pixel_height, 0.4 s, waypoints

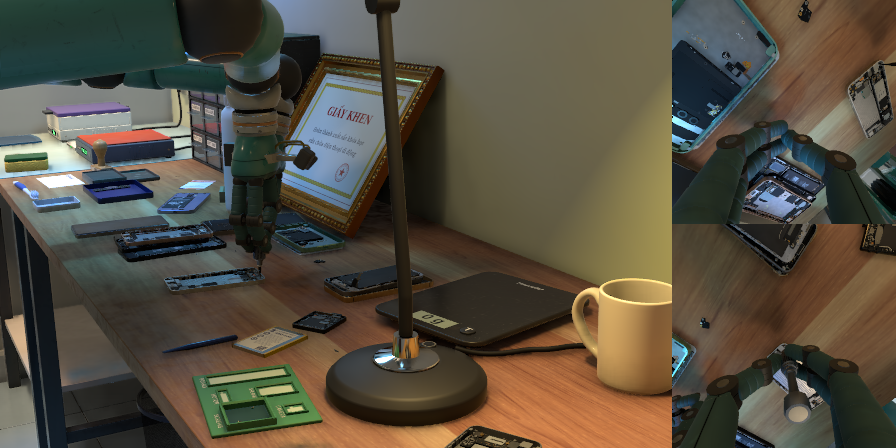R -110 330 1219, 1 100 0, -36 0 -93, 3, tips 0 -9 145, 12 9 146, -12 13 146. L -137 353 1380, -20 95 -23, -34 -29 -90, 0, tips 0 6 145, 12 -4 146, -12 -3 146. Base. Camera 391, -1 25 97, 100 2 0

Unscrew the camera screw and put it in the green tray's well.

R260232071500512500497t500514494i500495498m500483493 L251227038t500498499i500502499m500502500 B500500500
